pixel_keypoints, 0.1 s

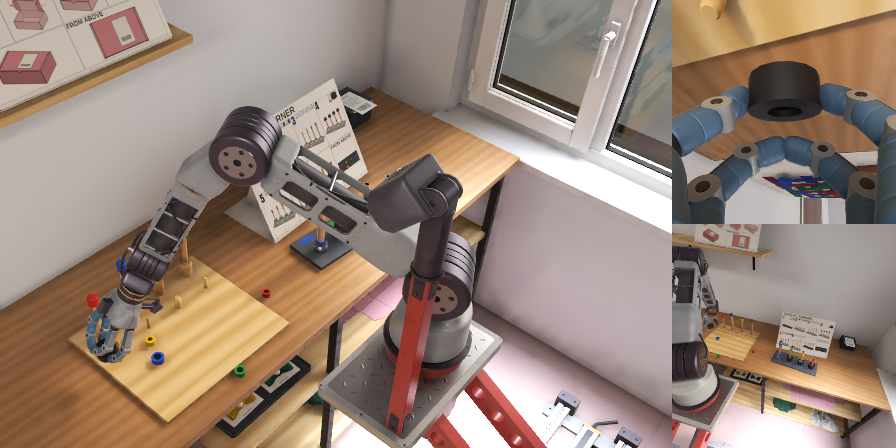R -503 263 1684, -52 77 37, 53 63 -57, 39, tips 18 -27 146, 18 28 146, -18 5 140, -18 -5 140. Base. Camera 1425, 6 -75 -65

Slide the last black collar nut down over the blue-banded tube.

R308594507281644505287666508t500533486i500454477m500482489r500519489 B500500500
